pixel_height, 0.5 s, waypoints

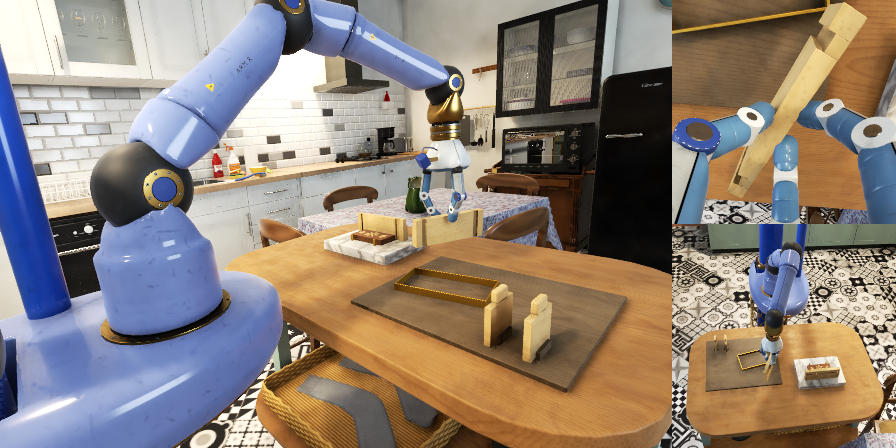R 220 170 729, 1 100 -3, -27 3 96, 17, tips 0 -16 149, 15 9 148, -13 9 147. Base. Camera 299, -2 23 97, 100 8 0

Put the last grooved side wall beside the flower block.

R413200150498431500485t500513495i495490496m504490497 B500500500
